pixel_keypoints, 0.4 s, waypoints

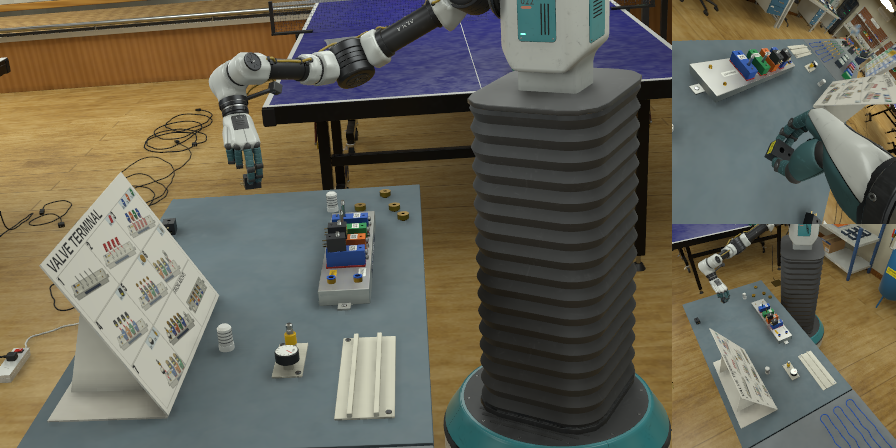R -185 -108 2166, 8 93 36, 25 33 -91, 22, tips 15 29 124, 24 66 126, 6 65 125, -10 41 58, -22 41 52. Base. Camera 795, -9 -93 -36

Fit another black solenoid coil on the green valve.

R440337461445415459446420464t504532486i498482494m500482492r500501498l500501498 B500500500
